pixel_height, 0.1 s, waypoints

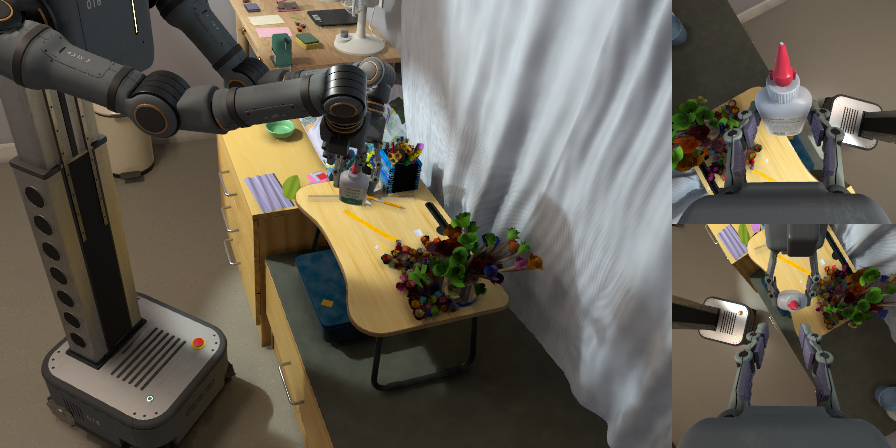R 56 631 978, 7 86 50, 97 6 -23, 42. L 85 741 1055, -15 81 -57, -98 -5 18, 59. Camera 1049, 4 63 78, 100 -6 0

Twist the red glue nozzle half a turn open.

R344160409500500499500 L346182314511507499490
